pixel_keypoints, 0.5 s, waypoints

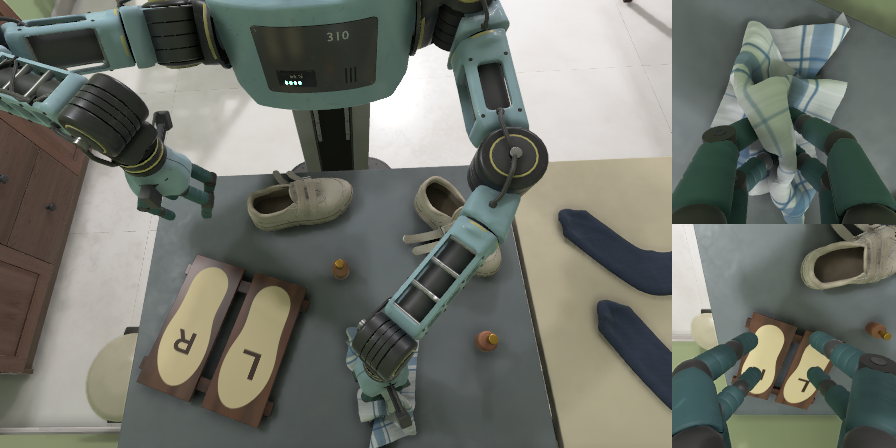R -241 -34 628, 6 39 92, 100 -5 -5, 44, tips 19 -30 131, 19 30 131, -19 30 131, -19 -30 131. L 80 291 701, 6 57 82, -94 31 -14, 0, tips 19 5 132, 19 -9 132, -19 -7 133, -19 7 132. Base. Camera 795, -6 -39 -92

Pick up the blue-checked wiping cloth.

R316410500333469500374466500t500500500i500500500m500500500r500500500 L550686297t500469479i500542468m500540468r500460468
